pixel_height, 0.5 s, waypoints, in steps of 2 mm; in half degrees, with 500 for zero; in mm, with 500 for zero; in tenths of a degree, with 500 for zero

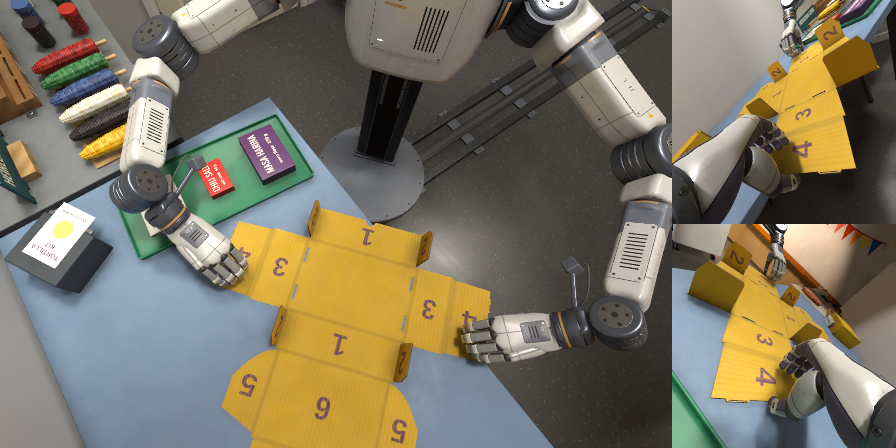R -183 715 193, 18 97 -14, 77 -23 -59, 45, tips 15 17 124, 21 77 125, 4 77 125, -12 77 122, -27 79 109. L 325 715 51, -23 97 -3, 97 23 10, 45, tips 15 -17 125, 21 -77 125, 4 -77 126, -13 -77 121, -27 -80 109. Base. Camera 1537, 5 93 36, 100 -5 0

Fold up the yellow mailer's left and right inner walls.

R236261411500501500490i500500500m500500500r500500500l500500500 L473329411500500500499t500499500i500500500m500500500r500500500l500500500 B500500500
